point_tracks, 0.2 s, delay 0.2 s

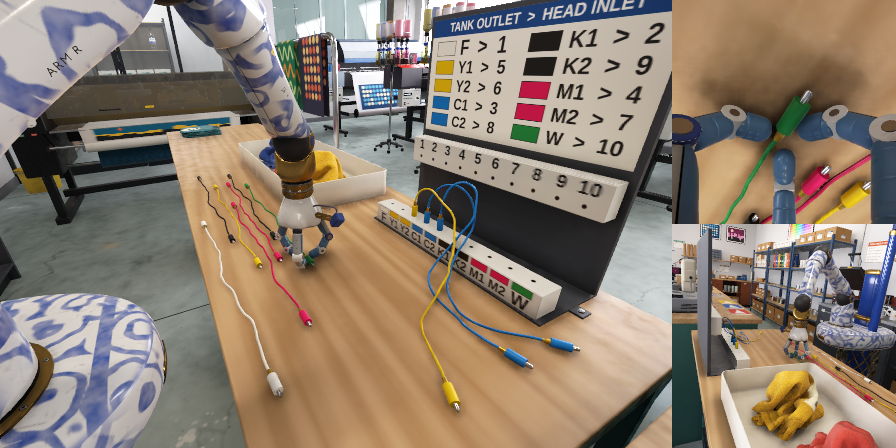R -68 76 696, 3 90 44, -89 22 -39, 24, tips 0 -19 133, 17 10 132, -17 10 132. Base. Camera 1190, -3 -90 -44
0: (298.3, 206.9, 0.643)
1: (312.3, 256.0, 0.705)
2: (293.2, 261.4, 0.688)
3: (0.000, -0.019, 0.133)
4: (0.017, 0.010, 0.132)
5: (-0.017, 0.010, 0.132)
base: (0.000, 0.000, 0.000)

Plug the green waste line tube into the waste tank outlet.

0: (298.3, 207.6, 0.644)
1: (310.7, 257.0, 0.704)
2: (295.1, 261.5, 0.690)
3: (0.000, -0.015, 0.132)
4: (0.013, 0.008, 0.132)
5: (-0.013, 0.008, 0.132)
